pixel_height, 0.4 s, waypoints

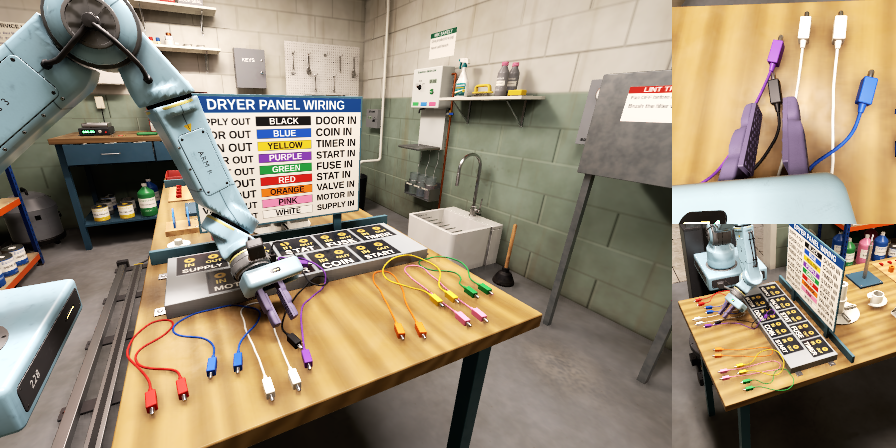R -92 319 423, 52 59 -62, -76 -1 -65, 21. Base. Camera 358, 0 35 94, 100 -1 0

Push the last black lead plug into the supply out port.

R281324029500500500500 B500500500
